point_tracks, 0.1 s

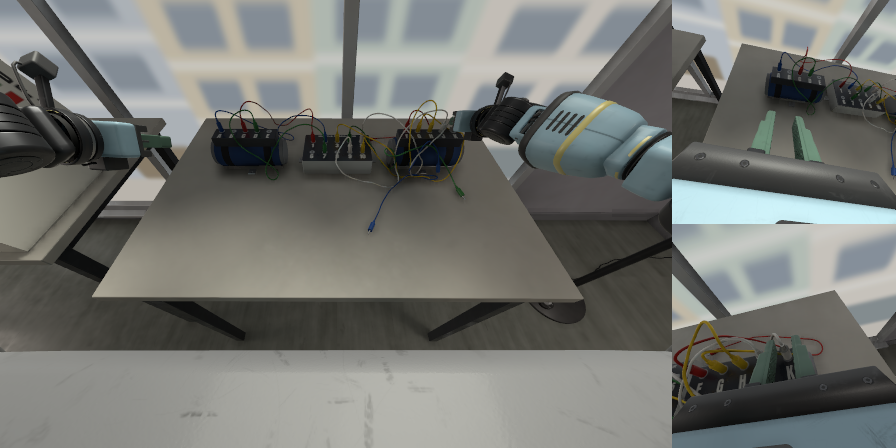R 356 -298 650, 1 -42 91, 100 1 -1, 22. L -346 -158 428, 8 -31 95, 100 7 -6, 25. Base. Head 0 54. Camera 1300, 0 -59 -81
0: (481.8, 120.5, 0.541)
1: (450.6, 120.2, 0.650)
2: (465.1, 120.3, 0.650)
10: (82.6, 137.3, 0.315)
11: (165.6, 141.0, 0.427)
12: (143.1, 139.8, 0.430)
base: (0.000, 0.000, 0.000)
head: (-0.001, 0.944)

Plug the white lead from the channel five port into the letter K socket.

0: (482.4, 119.0, 0.537)
1: (450.8, 119.2, 0.647)
2: (465.4, 119.2, 0.646)
10: (81.5, 137.5, 0.314)
11: (165.0, 141.1, 0.426)
12: (142.5, 139.8, 0.429)
